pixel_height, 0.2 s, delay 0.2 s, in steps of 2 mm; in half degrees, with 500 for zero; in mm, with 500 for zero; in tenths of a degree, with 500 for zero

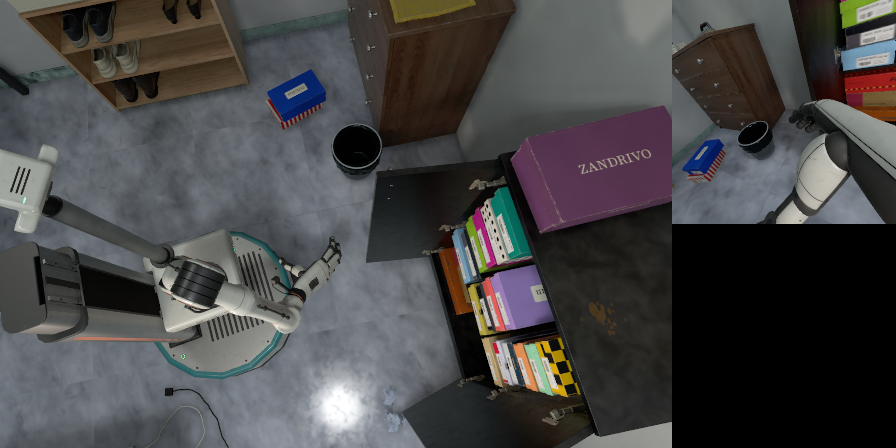R -176 1440 333, -28 60 75, 94 0 35, 136, tips 21 -34 164, 30 166 165, 5 167 166, -18 168 161, -40 165 133. Base. Camera 1987, -5 96 29, 100 5 0

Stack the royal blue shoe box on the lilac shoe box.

R306249273500500500500t500500500m500500499r500500500l500500500 B537551567
